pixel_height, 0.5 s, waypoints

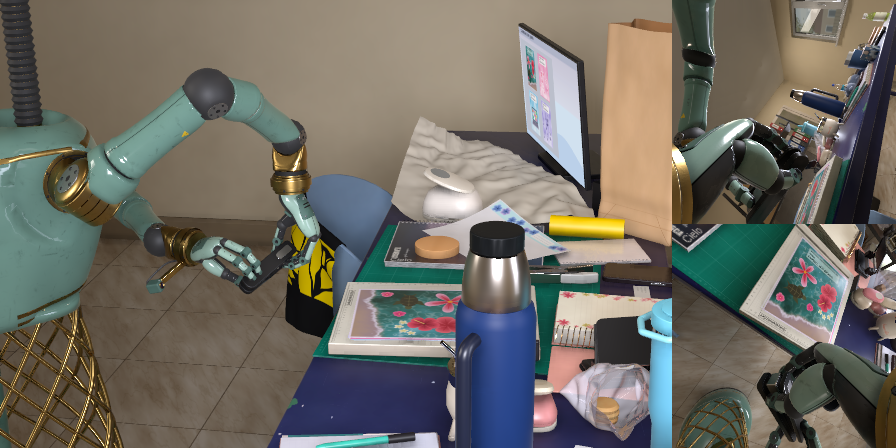R -106 661 1707, -52 83 18, 72 55 -42, 15, tips 12 24 104, 17 51 105, 3 52 105. L -162 681 1658, 78 55 -31, -31 76 57, 20, tips 13 -24 104, 18 -57 105, 3 -58 105. Camera 773, -1 34 94, 100 3 0

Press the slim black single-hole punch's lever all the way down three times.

R283254112500500500485t500524491i500486495m501490495 L250276098500500500521t499514500i500487501m500487500
